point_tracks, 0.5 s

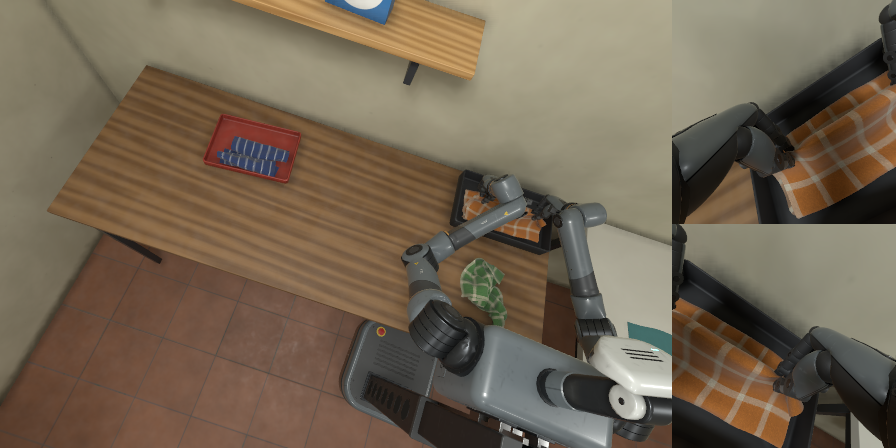R 739 -36 1239, -24 43 87, 27 -83 49, 0, tips 16 34 124, 24 50 125, 6 51 125, -14 43 56. L 552 -97 1237, -6 49 87, -27 83 -49, 0, tips 16 -35 125, 24 -51 125, 6 -51 126, -14 -43 56. Base. Camera 1146, 11 -33 -94
0: (561.0, 197.2, 1.134)
1: (534.3, 215.6, 1.234)
2: (534.2, 211.2, 1.244)
3: (0.016, 0.034, 0.124)
4: (0.024, 0.050, 0.125)
5: (0.006, 0.051, 0.125)
6: (-0.014, 0.043, 0.056)
10: (499.9, 176.9, 1.132)
11: (484.0, 199.0, 1.232)
12: (484.3, 194.7, 1.241)
13: (0.016, -0.035, 0.125)
14: (0.024, -0.051, 0.125)
15: (0.006, -0.051, 0.126)
16: (-0.014, -0.043, 0.056)
base: (0.000, 0.000, 0.000)

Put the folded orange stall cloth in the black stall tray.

0: (554.7, 192.4, 1.175)
1: (529.5, 212.1, 1.269)
2: (529.2, 208.1, 1.280)
3: (0.017, 0.046, 0.121)
4: (0.023, 0.043, 0.123)
5: (0.006, 0.045, 0.123)
6: (-0.013, 0.042, 0.057)
10: (496.3, 173.1, 1.173)
11: (481.1, 196.2, 1.267)
12: (481.2, 192.3, 1.278)
13: (0.017, -0.048, 0.121)
14: (0.023, -0.044, 0.123)
15: (0.006, -0.046, 0.123)
16: (-0.013, -0.042, 0.057)
